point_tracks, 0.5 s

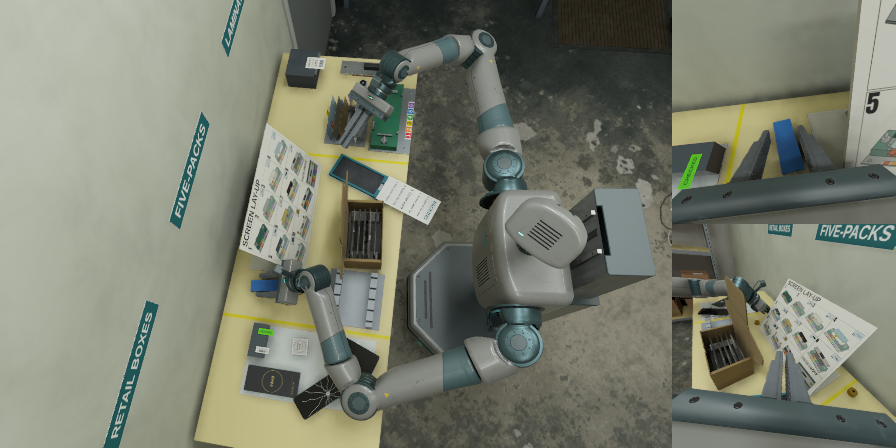R 25 -246 1292, -55 78 29, -74 -62 28, 6. L -235 196 1365, -69 17 71, 11 -94 33, 50. Base. Camera 1360, -7 -34 -94
0: (366.0, 107.5, 1.257)
1: (346.6, 144.2, 1.289)
2: (340.2, 139.3, 1.296)
10: (284.1, 281.7, 1.280)
11: (263.3, 273.5, 1.376)
12: (259.6, 295.3, 1.353)
base: (0.000, 0.000, 0.000)

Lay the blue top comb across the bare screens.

0: (366.1, 107.5, 1.257)
1: (346.9, 144.4, 1.288)
2: (340.0, 139.1, 1.296)
10: (284.3, 282.1, 1.285)
11: (263.5, 274.0, 1.382)
12: (259.9, 295.7, 1.359)
